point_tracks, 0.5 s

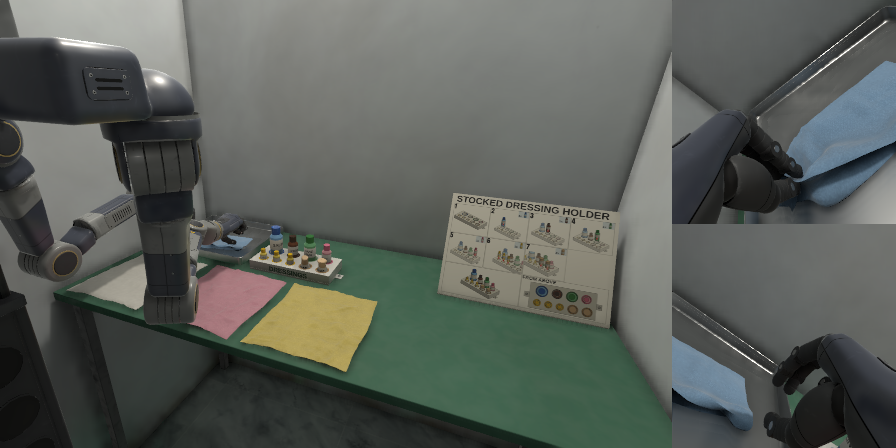R -337 41 1174, 18 53 83, 28 -84 47, 26, tips 15 26 124, 24 67 125, 6 67 125, -10 40 66, -21 39 59. L -522 28 1247, 5 83 55, -32 54 -78, 0, tips 14 -36 126, 24 -47 125, 4 -48 126, -10 -43 56, -22 -42 51. Base. Camera 541, 3 -93 -36
0: (218.9, 215.8, 1.074)
1: (232.5, 241.0, 1.163)
2: (238.1, 229.3, 1.184)
3: (0.015, 0.026, 0.124)
4: (0.024, 0.067, 0.125)
5: (0.006, 0.067, 0.125)
6: (-0.010, 0.040, 0.066)
7: (-0.021, 0.039, 0.059)
10: (179.8, 201.9, 1.181)
11: (188.0, 232.3, 1.240)
12: (191.6, 229.3, 1.255)
13: (0.014, -0.036, 0.126)
14: (0.024, -0.047, 0.125)
15: (0.004, -0.048, 0.126)
16: (-0.010, -0.043, 0.056)
17: (-0.022, -0.042, 0.051)
base: (0.000, 0.000, 0.000)

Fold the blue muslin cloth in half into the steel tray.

0: (218.9, 215.7, 1.074)
1: (232.4, 241.0, 1.162)
2: (238.1, 229.2, 1.184)
4: (0.024, 0.068, 0.125)
5: (0.006, 0.068, 0.125)
6: (-0.010, 0.041, 0.066)
10: (178.0, 208.5, 1.175)
11: (185.9, 239.0, 1.232)
12: (189.6, 235.9, 1.248)
13: (0.017, -0.062, 0.116)
14: (0.021, -0.039, 0.121)
15: (0.005, -0.037, 0.120)
